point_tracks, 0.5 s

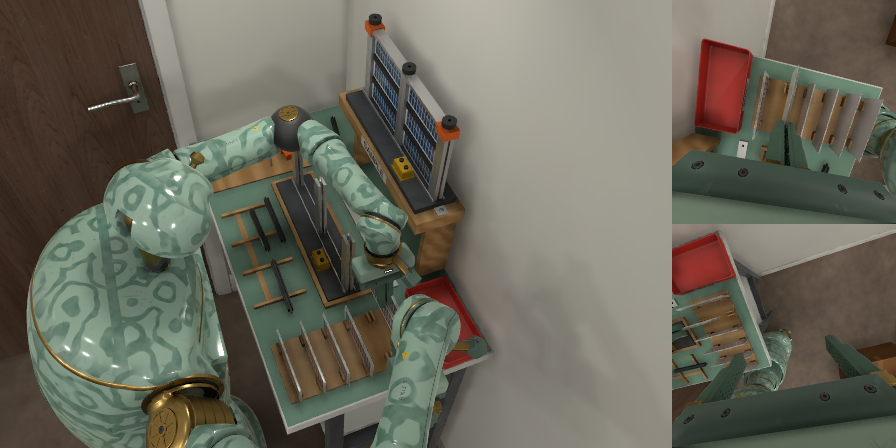R 124 269 1049, 0 61 79, 32 75 -58, 110. L 96 151 1279, 7 74 67, -93 29 -22, 2. Base. Camera 1259, 1 -61 -79
0: (418.7, 354.8, 0.954)
1: (396.3, 353.3, 1.087)
2: (427.2, 425.0, 1.011)
10: (382.1, 256.3, 1.199)
11: (378.1, 300.6, 1.277)
12: (388.4, 297.0, 1.282)
base: (0.000, 0.000, 0.000)

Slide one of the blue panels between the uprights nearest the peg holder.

0: (418.6, 354.7, 0.954)
1: (396.1, 353.2, 1.087)
2: (427.1, 424.8, 1.011)
10: (381.2, 213.7, 1.123)
11: (377.5, 263.2, 1.201)
12: (387.3, 260.0, 1.206)
